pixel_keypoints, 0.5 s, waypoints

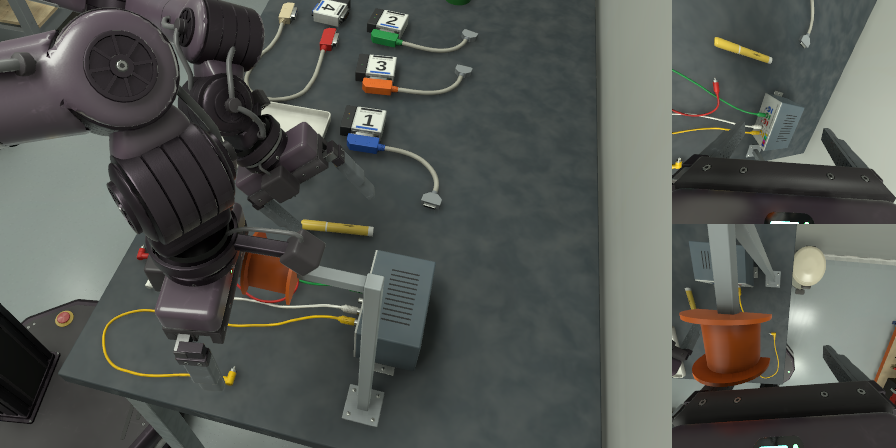R -107 94 549, 1 59 81, -9 81 -58, 110. L -9 -21 755, 60 53 60, 80 -41 -44, 110. Camera 787, -1 -59 -81

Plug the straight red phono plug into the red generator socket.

R361541501 L440400607524435629451478615
